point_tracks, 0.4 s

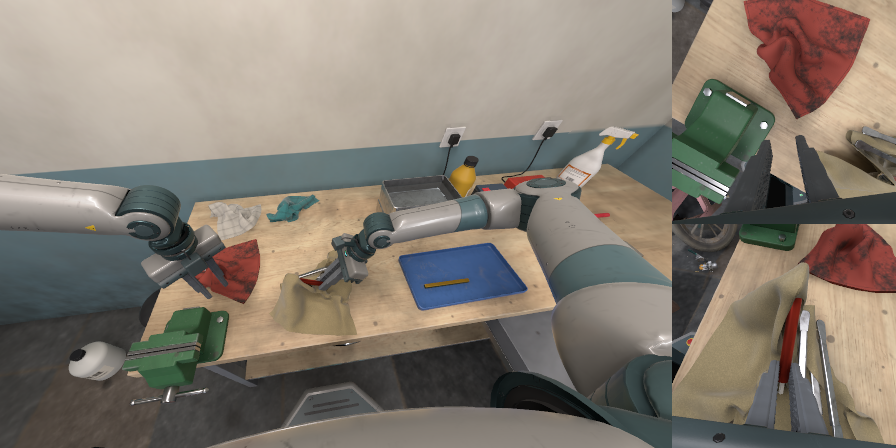R -38 180 680, -55 63 54, -20 -73 65, 14. L -299 155 552, 0 67 74, 67 -55 50, 32. Base. Head -8 48. Camera 1577, 0 -67 -75
0: (345.2, 260.8, 0.615)
1: (323.3, 287.3, 0.669)
2: (321.5, 277.3, 0.691)
10: (190.7, 259.3, 0.463)
11: (223.4, 278.8, 0.565)
12: (203.7, 293.4, 0.539)
base: (0.000, 0.000, 0.000)
head: (-0.140, 0.839)

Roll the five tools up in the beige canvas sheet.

0: (347.0, 262.3, 0.623)
1: (320.4, 286.7, 0.669)
2: (319.0, 278.4, 0.687)
10: (190.8, 259.3, 0.463)
11: (223.5, 278.8, 0.565)
12: (203.8, 293.4, 0.539)
